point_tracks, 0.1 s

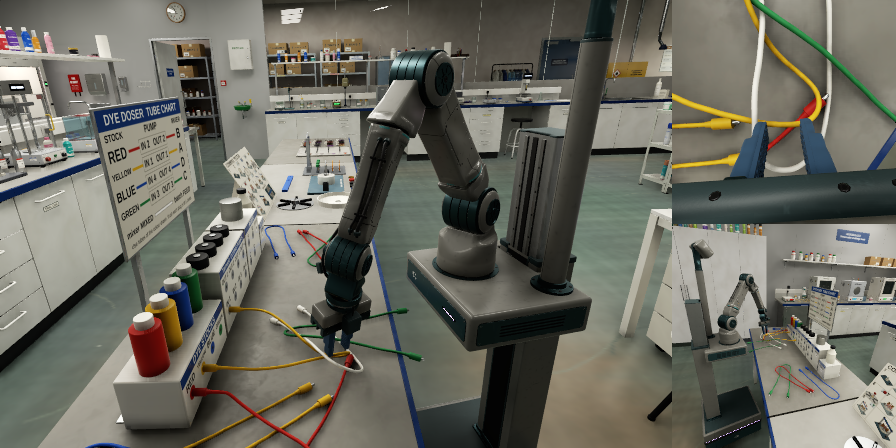R 2 252 816, -8 86 51, 83 -22 51, 30. Base. Camera 599, -3 -94 -35
0: (341.6, 300.9, 0.755)
1: (326.1, 349.4, 0.803)
2: (346.0, 340.4, 0.829)
base: (0.000, 0.000, 0.000)

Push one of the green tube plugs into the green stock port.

0: (334.4, 298.0, 0.753)
1: (321.9, 352.5, 0.787)
2: (337.9, 340.2, 0.822)
